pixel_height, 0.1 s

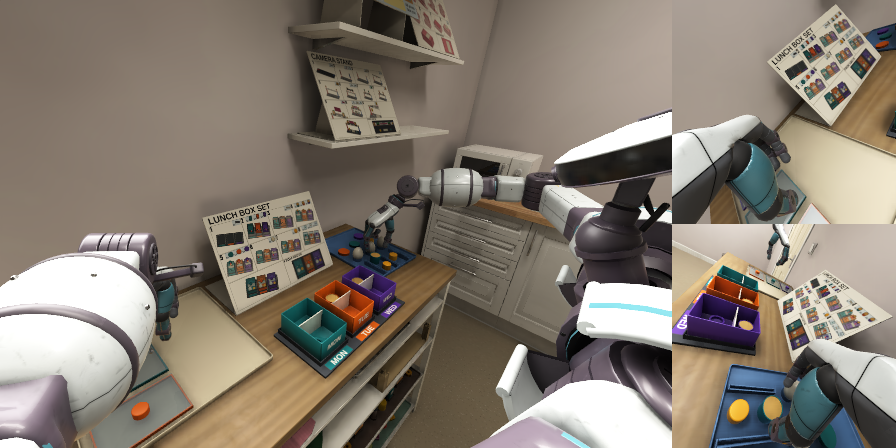R 199 543 1041, 2 100 0, -94 2 -34, 35, tips 21 20 153, 21 96 155, 9 54 92. L -328 472 495, 0 100 0, 41 0 -91, 43, tips 22 -26 153, 34 -90 155, 9 -90 154. Base. Camera 628, 3 41 91, 100 -7 0

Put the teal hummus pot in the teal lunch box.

R376245079500500500501t500500500i500500500m500500500 L165320155500500500501t500500500i500500499 B500500500
